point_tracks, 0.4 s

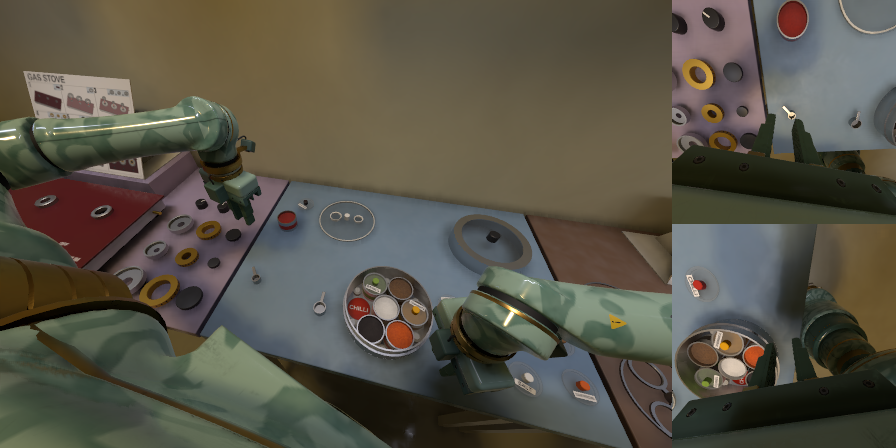R 184 231 387, 0 68 73, 9 73 -68, 23. L -212 -18 524, -1 68 73, 87 37 -33, 25. Base. Camera 553, 0 -68 -73
0: (474.1, 335.6, 0.300)
1: (437.7, 344.4, 0.402)
2: (448.2, 373.3, 0.373)
10: (225.4, 171.2, 0.437)
11: (250.2, 218.9, 0.517)
12: (236.1, 211.9, 0.532)
base: (0.000, 0.000, 0.000)

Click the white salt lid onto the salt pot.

0: (474.3, 335.6, 0.300)
1: (437.8, 344.3, 0.402)
2: (448.4, 373.2, 0.373)
10: (225.6, 171.2, 0.437)
11: (250.4, 218.9, 0.517)
12: (236.3, 211.9, 0.532)
base: (0.000, 0.013, -0.054)
